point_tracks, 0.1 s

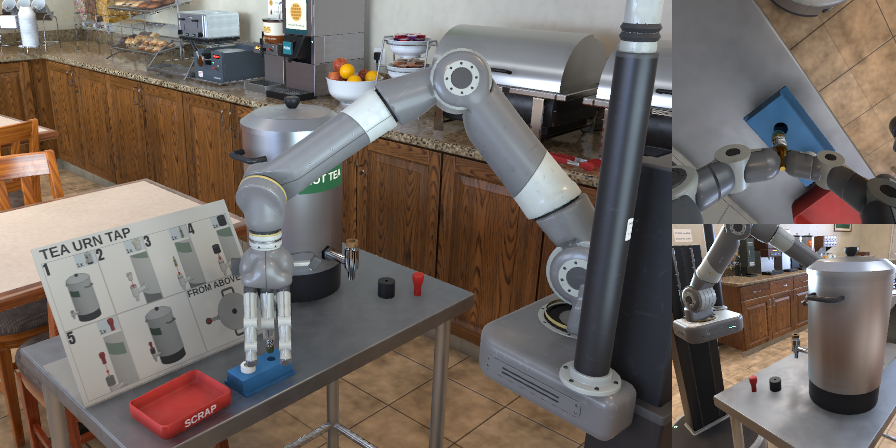R -127 208 1356, 1 96 28, 7 28 -96, 1, tips 0 -15 157, 30 100 175, 0 9 159, -30 99 175. Camera 759, 0 -94 -35
0: (266.0, 272.7, 1.323)
1: (268.6, 329.6, 1.366)
2: (268.4, 334.2, 1.346)
3: (0.000, -0.015, 0.157)
4: (0.030, 0.100, 0.175)
5: (0.000, 0.009, 0.159)
6: (-0.030, 0.099, 0.175)

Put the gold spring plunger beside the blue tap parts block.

0: (266.8, 275.5, 1.324)
1: (269.2, 332.5, 1.366)
2: (269.1, 336.9, 1.347)
3: (0.000, -0.011, 0.155)
4: (0.030, 0.099, 0.175)
5: (0.000, 0.003, 0.156)
